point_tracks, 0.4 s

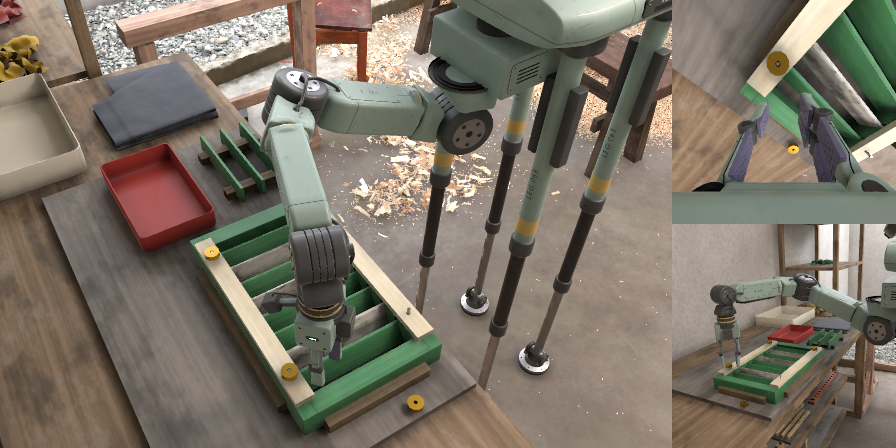R -21 213 999, 1 71 71, 27 -68 68, 38. Base. Camera 981, 0 -71 -71
0: (320.0, 313.9, 0.914)
1: (316.3, 377.3, 0.979)
2: (326.8, 346.0, 1.019)
base: (0.000, 0.000, 0.000)

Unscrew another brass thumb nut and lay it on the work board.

0: (286.3, 311.1, 0.918)
1: (275.1, 368.9, 0.990)
2: (305.6, 348.8, 1.016)
